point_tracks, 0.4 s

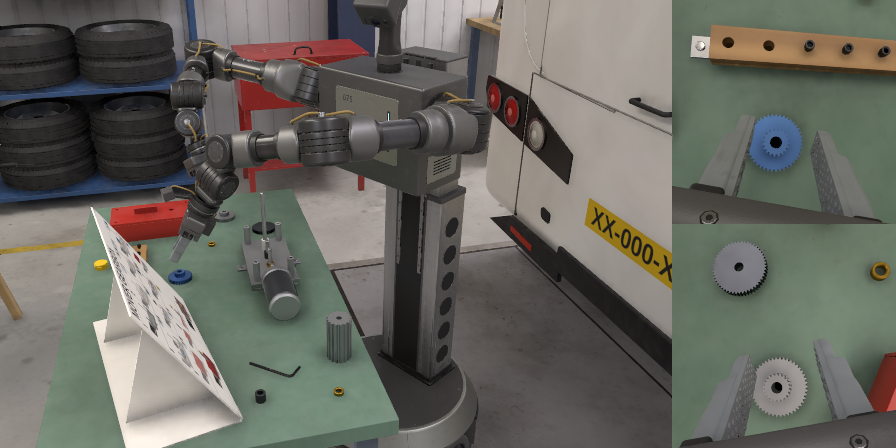R -316 -82 1757, 40 91 8, -64 35 -69, 45. L -370 64 1490, -52 78 35, -7 -45 89, 43. Base. Camera 1633, -1 -90 -45
0: (201.7, 153.0, 1.747)
1: (229.0, 189.5, 1.779)
2: (211.1, 196.8, 1.735)
10: (198.9, 209.8, 1.448)
11: (178.2, 244.0, 1.518)
12: (174.0, 257.1, 1.462)
base: (0.000, 0.000, 0.000)

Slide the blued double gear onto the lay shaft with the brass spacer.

0: (202.0, 156.8, 1.776)
1: (229.8, 191.8, 1.811)
2: (213.2, 199.5, 1.764)
10: (198.9, 213.1, 1.450)
11: (177.9, 246.9, 1.520)
12: (173.7, 260.1, 1.464)
